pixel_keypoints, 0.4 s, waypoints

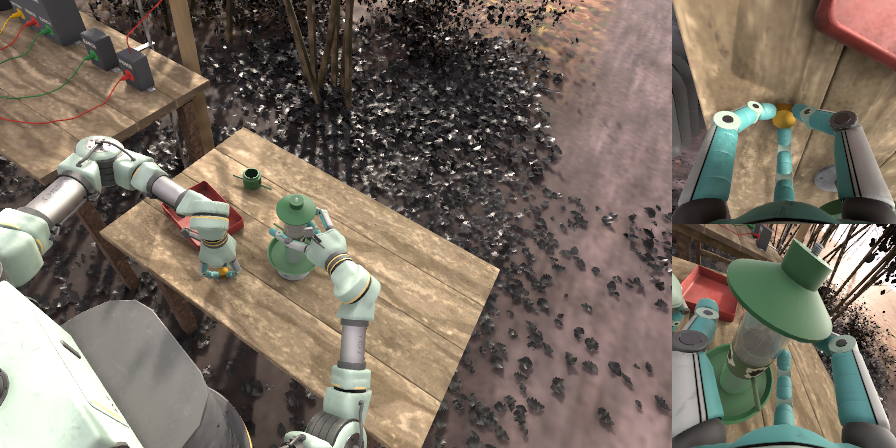R -72 -8 928, -48 -58 65, 88 -32 36, 68, tips 0 -84 146, 18 11 147, -18 11 147. L -302 125 1027, -11 60 79, -10 -80 59, 22, tips 0 19 146, 17 -9 146, -17 -9 146. Base. Camera 1661, 11 -60 -79

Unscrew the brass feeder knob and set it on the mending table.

R494540499455503501484486498i500500500m500500500 L382531500387562496387575505t500489495i488507494m513508493 B500500500
